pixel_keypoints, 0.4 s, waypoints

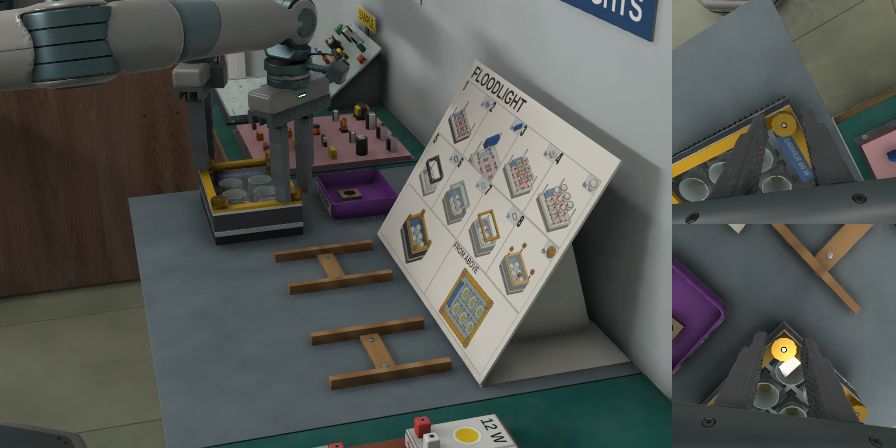R -64 -53 1492, 2 91 42, -65 33 -69, 37. L -216 -110 1619, 2 91 42, 11 -42 90, 37. Base. Camera 657, -2 -91 -42

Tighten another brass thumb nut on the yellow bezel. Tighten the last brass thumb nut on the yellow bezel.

R457272477470381480450398475 L356233486362333487360351487 B500500500
